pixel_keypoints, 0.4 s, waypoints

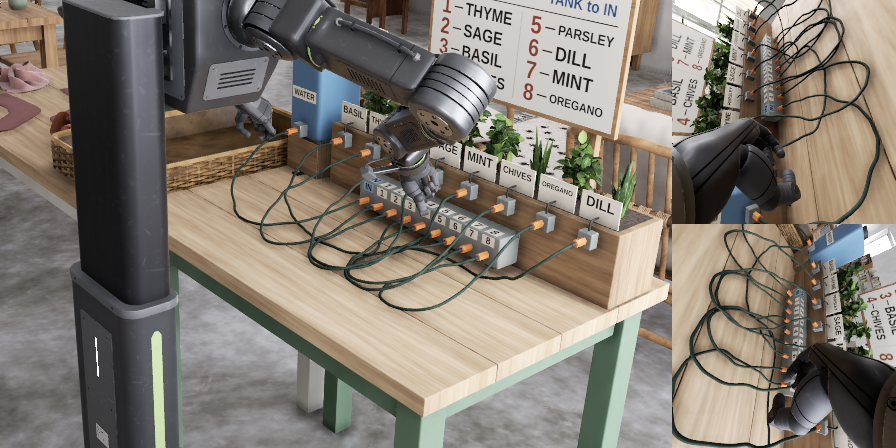R 159 -17 1729, 37 89 25, -2 -27 96, 9, tips 14 24 91, 14 55 92, 5 36 62, -8 33 56, -18 33 50. L -177 -188 2094, -9 66 74, -96 -24 10, 9, tips 14 -24 91, 15 -55 92, 5 -36 62, -8 -34 56, -18 -33 50. Base. Camera 826, 4 -92 -39

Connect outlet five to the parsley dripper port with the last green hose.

done
